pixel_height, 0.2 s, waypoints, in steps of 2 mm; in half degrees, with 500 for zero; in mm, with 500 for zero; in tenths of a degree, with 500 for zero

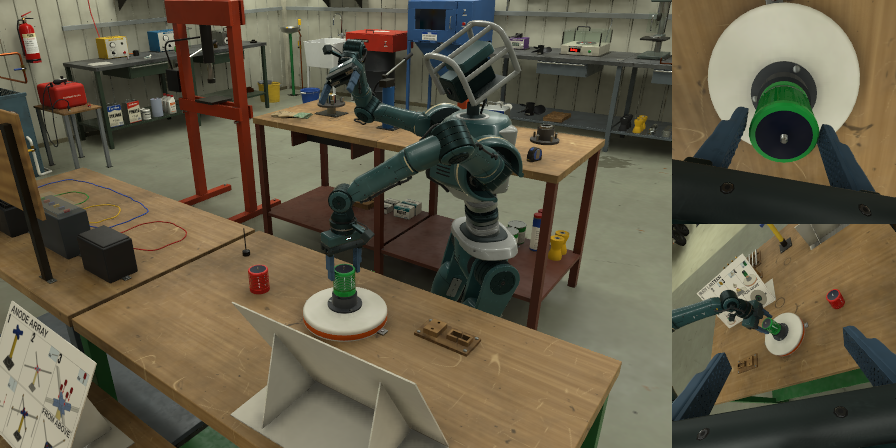R -9 351 1751, -30 54 -79, -72 41 56, 110. L 2 723 1289, 0 100 0, -85 0 -52, 68. Base. Camera 1765, -1 41 91, 100 3 0

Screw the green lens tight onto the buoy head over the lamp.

R335093707 B500500500
